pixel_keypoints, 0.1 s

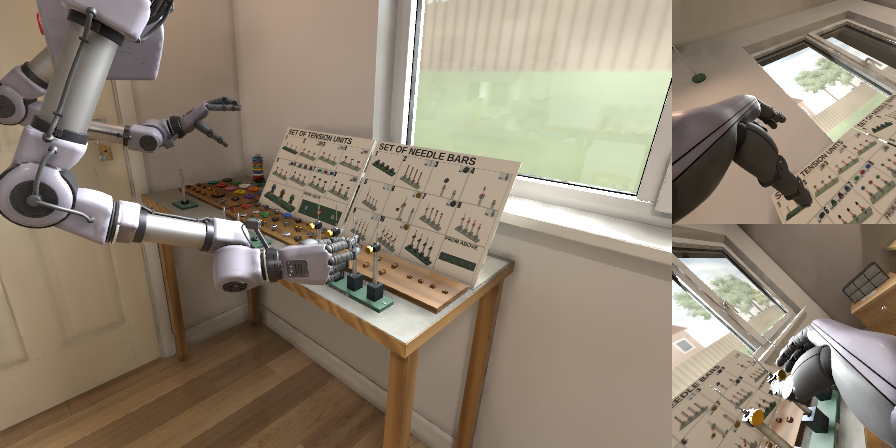R 20 36 768, 71 -24 66, 70 10 -71, 20, tips 15 29 124, 22 64 125, 5 64 126, -11 40 66, -27 38 60. L -313 -293 1145, 87 24 44, -41 85 33, 96, tips 15 12 123, 26 -105 124, 5 -106 125, -16 -106 122, -40 -102 103. Base. Camera 434, 1 -94 -35

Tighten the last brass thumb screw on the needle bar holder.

R463552503502530505515520498t500501500i500500500m500500500r500500500l500500500 L353330500389379500401324500t500500500i500500500m500500500 B500500500
